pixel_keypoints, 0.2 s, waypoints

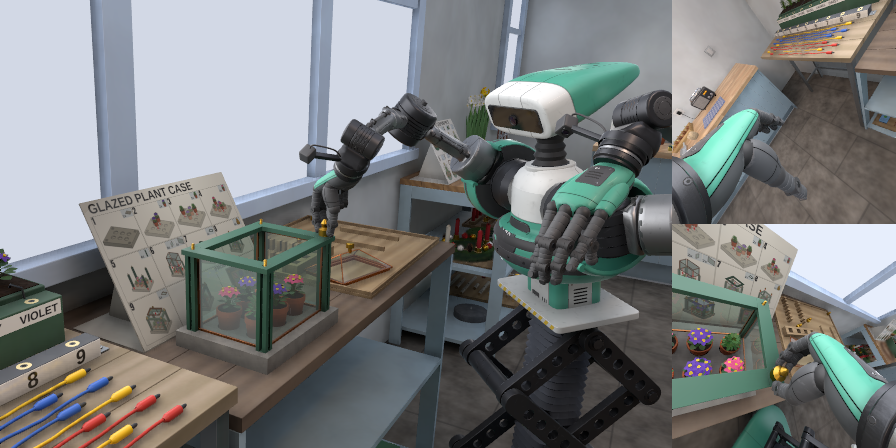R -20 8 1252, -4 96 27, -45 -26 86, 20, tips 15 28 125, 24 65 126, 6 62 125, -10 43 56, -22 41 51. L 302 52 806, -4 97 26, 81 -12 57, 96, tips 15 12 123, 21 -106 124, 4 -106 125, -13 -107 122, -28 -104 102. Base. Camera 550, 5 -96 -26

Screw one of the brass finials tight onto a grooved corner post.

R492416500498505502481498498t500496500i500504500m500505500r500500501l501500500 L741423500
